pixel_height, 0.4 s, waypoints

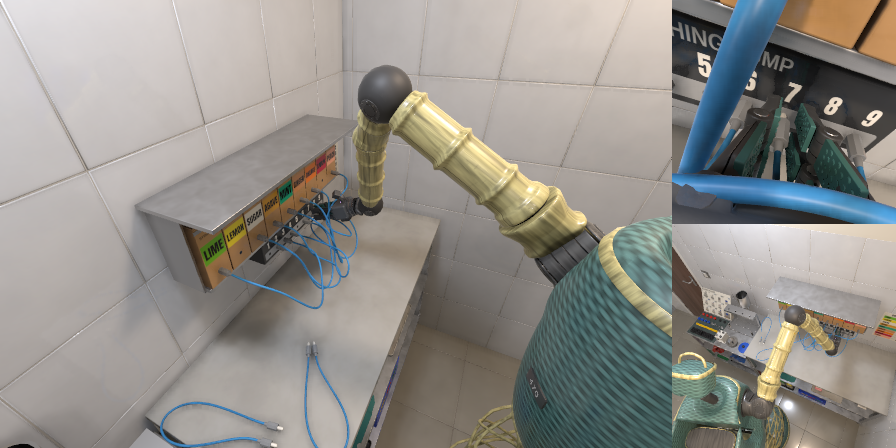R -84 667 1040, -84 38 39, 42 0 91, 16. Base. Camera 919, -1 57 82, 100 2 0

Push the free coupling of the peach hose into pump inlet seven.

R316211251501499503484 B500500501
